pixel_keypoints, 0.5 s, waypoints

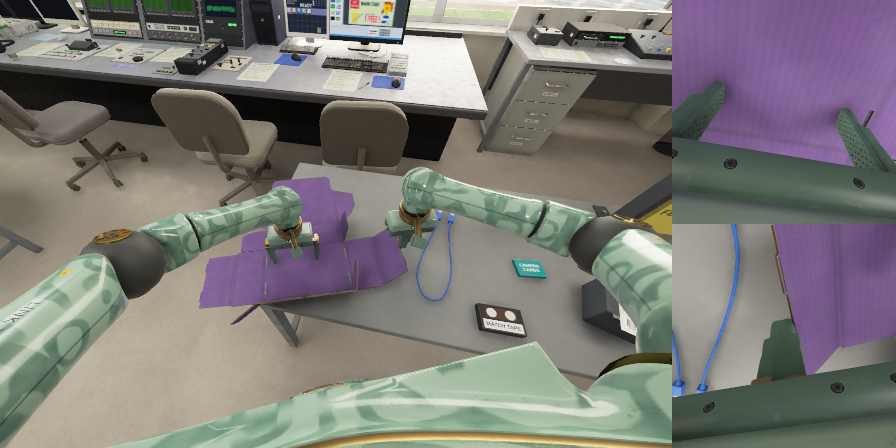R 182 53 657, 2 61 79, -99 13 -7, 0. L -117 95 695, 1 67 75, -99 10 -7, 110. Base. Head -11 53. Camera 626, 0 -61 -80

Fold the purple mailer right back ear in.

R568486499561527499554529499 L454511514438554509481547512
